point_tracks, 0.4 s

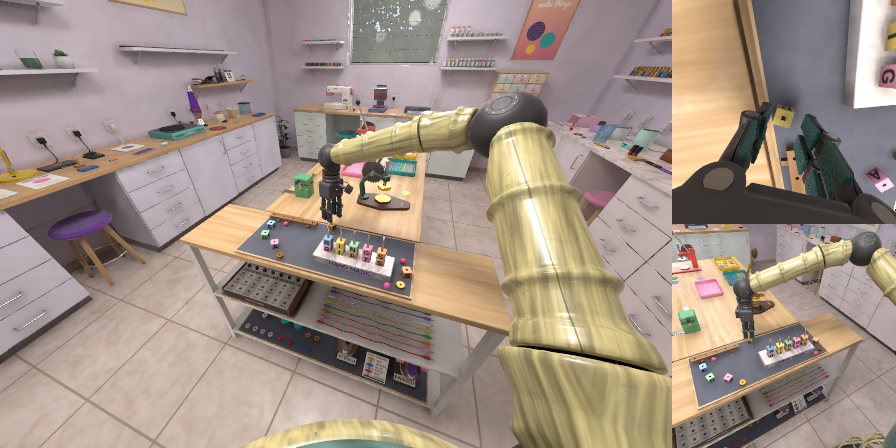R -17 -39 893, 1 82 57, -69 42 -59, 40. Base. Head -12 36. Camera 578, 0 -81 -59
0: (330.3, 185.7, 0.824)
1: (336.0, 210.3, 0.911)
2: (325.4, 216.3, 0.876)
base: (0.000, 0.000, 0.000)
head: (-0.209, 0.627)

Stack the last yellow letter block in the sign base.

0: (330.3, 186.2, 0.826)
1: (336.0, 210.6, 0.913)
2: (325.4, 216.6, 0.878)
